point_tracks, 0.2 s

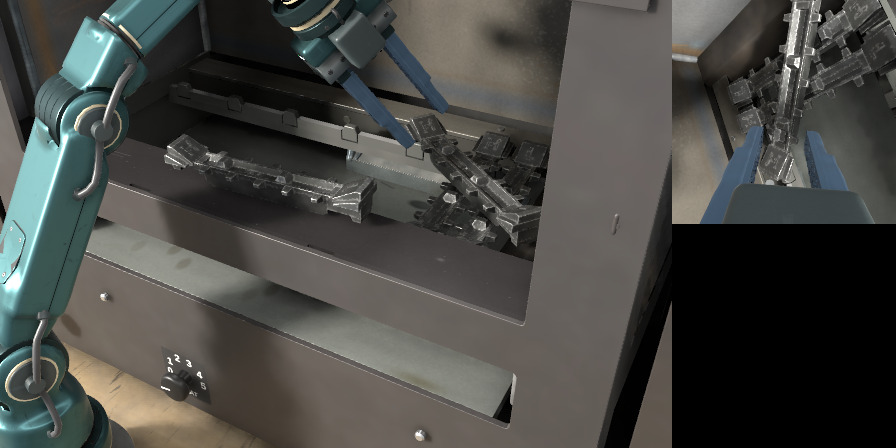R 78 -100 718, 61 56 55, -70 71 5, 34. Camera 489, -3 -82 -57
0: (339.8, 27.3, 0.651)
1: (437.7, 96.0, 0.716)
2: (397.3, 137.4, 0.719)

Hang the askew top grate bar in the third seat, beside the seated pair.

0: (353.7, 36.6, 0.660)
1: (446.1, 107.4, 0.726)
2: (405.2, 146.9, 0.728)
